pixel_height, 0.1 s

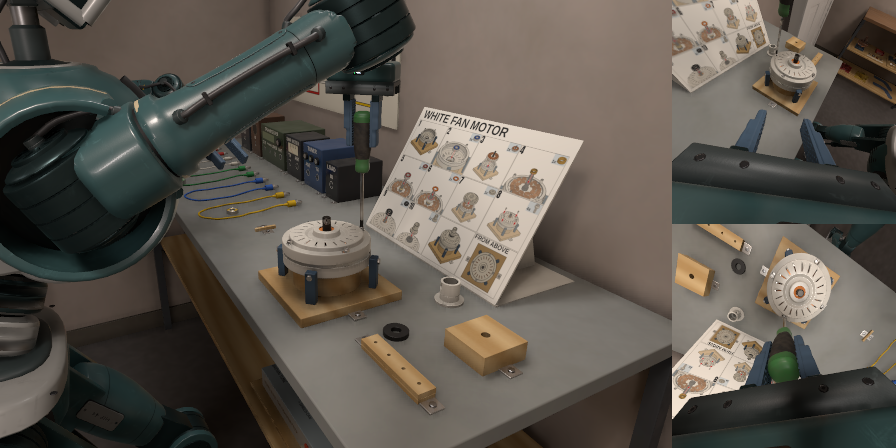R 43 172 830, 1 100 1, -94 0 34, 29. L -208 242 978, 65 55 -52, -62 -1 -78, 48. Base. Camera 436, 0 36 93, 100 0 0

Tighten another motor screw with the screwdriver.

R361139262500560501473 L230158193 B500500500
